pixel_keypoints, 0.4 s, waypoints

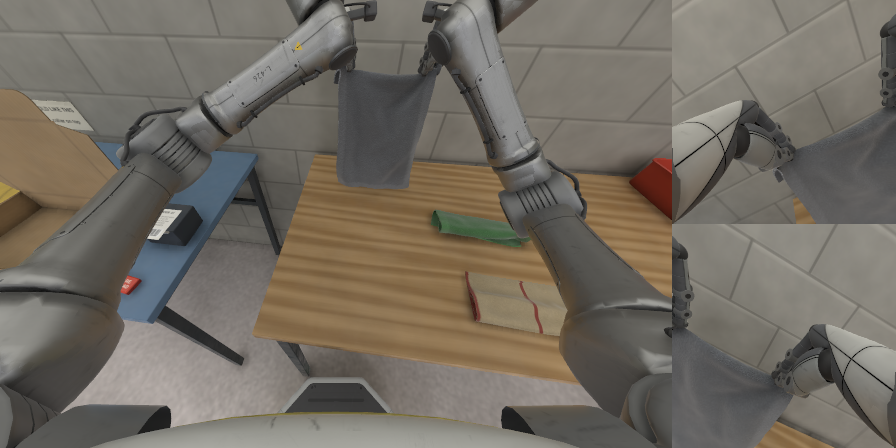R 212 -365 526, -8 27 96, 15 -95 28, 0, tips 18 47 133, 26 53 135, 4 55 137, -11 51 131. L 30 -386 543, 20 29 94, -10 96 -27, 0, tips 18 -49 134, 25 -56 136, 6 -59 135, -11 -51 131. Base. Head 0 49. Camera 553, 0 -66 -75

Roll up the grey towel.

R619177501t504530484i493481490m502487492r500500500 L502172500511268498512255502t504469482i496520490m500510495r500499500 B500500500
